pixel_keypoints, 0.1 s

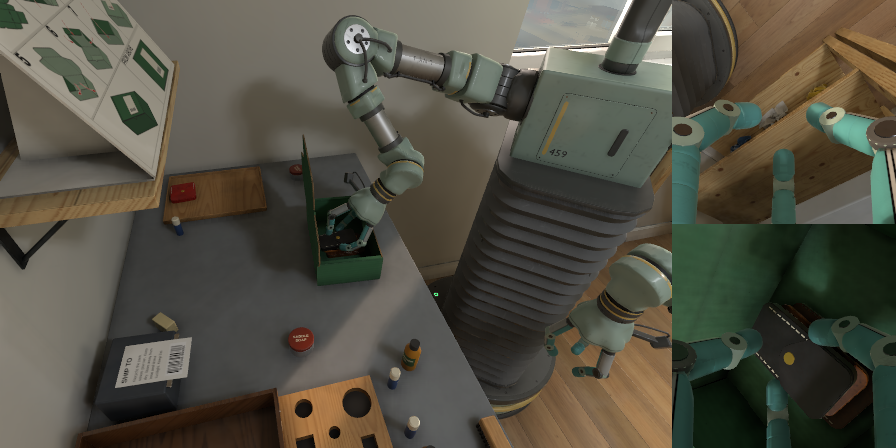R 5 28 936, -63 63 45, 76 38 53, 46, tips 0 -27 144, 30 12 145, -31 11 145. L 452 255 720, -9 75 65, 11 66 -75, 39, tips 0 28 147, 24 -14 146, -24 -14 147. Base. Camera 696, 2 -74 -67

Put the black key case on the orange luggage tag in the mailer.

R533467499484502486518526512t500469502i521516501m480515501 L766641500741719497722673503t500500500i500499500m499500500 B500500500
